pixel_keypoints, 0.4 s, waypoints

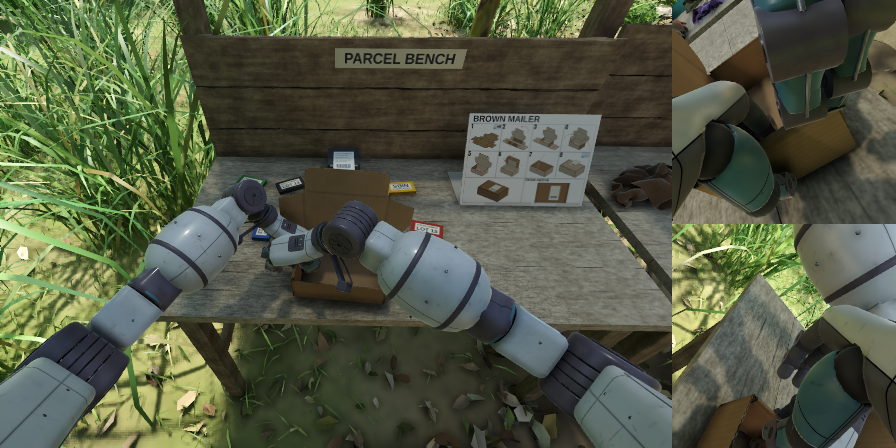R -103 103 788, -6 38 92, -99 -11 -2, 50, tips 21 23 153, 30 93 154, 6 93 154. L -105 116 912, 1 70 72, -100 -6 7, 5, tips 22 -49 150, 29 -74 154, 6 -75 154. Base. Head 0 46. Camera 765, 0 -70 -72

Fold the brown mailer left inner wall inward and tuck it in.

R452541499470566500439560499t500501500m500500500 L458517500460559500465560500t503479491i500520492m500510495 B500500500 E499500
